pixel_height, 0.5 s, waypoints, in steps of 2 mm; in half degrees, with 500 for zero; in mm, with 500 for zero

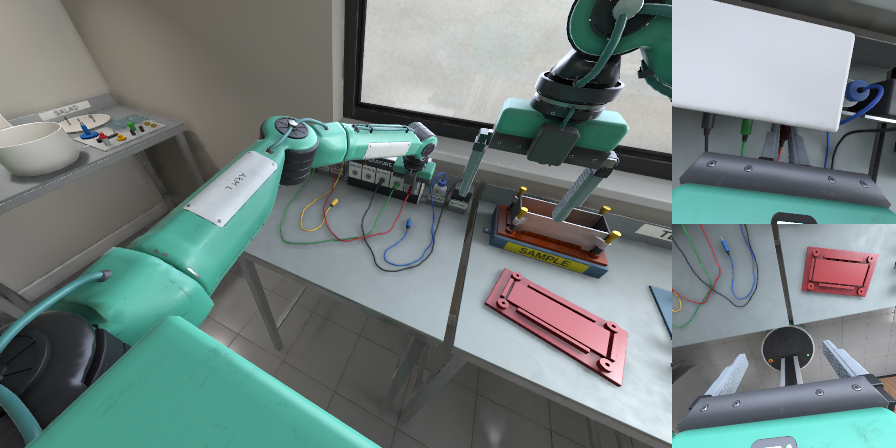R 246 223 288, 0 100 0, 88 0 -47, 110. L 245 497 692, 16 94 29, 89 -1 -46, 13. Camera 1429, 0 69 73, 100 0 0

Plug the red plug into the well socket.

R510197603 L410188466500500500517
